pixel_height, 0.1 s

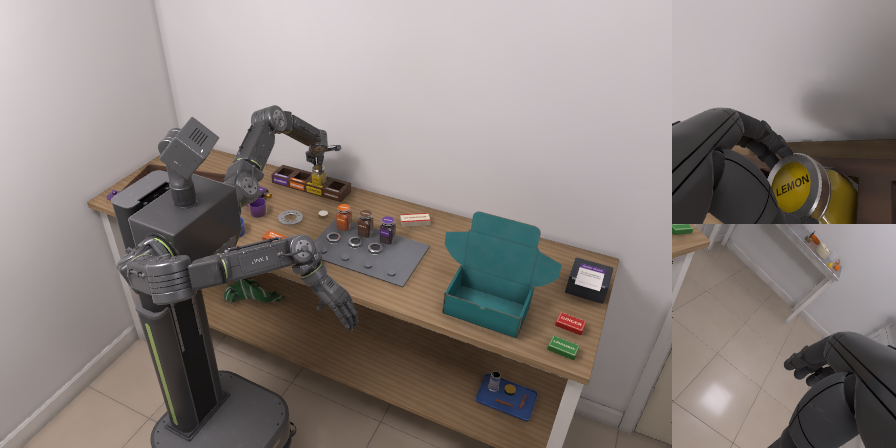R -19 1037 1046, 0 100 0, 87 0 -50, 81, tips 13 -10 103, 18 89 104, 3 90 105, -11 90 102, -24 88 86. L -98 1240 2096, 0 100 0, 24 0 -97, 48, tips 13 -8 105, 20 -68 105, 5 -68 105, -8 -33 54, -18 -33 49. Base. Camera 1348, -1 59 81, 100 2 0

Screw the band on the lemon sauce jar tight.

R336313311 L317167108500556500484t501479497i499510499m500509499r500500498l501500498 B500500500
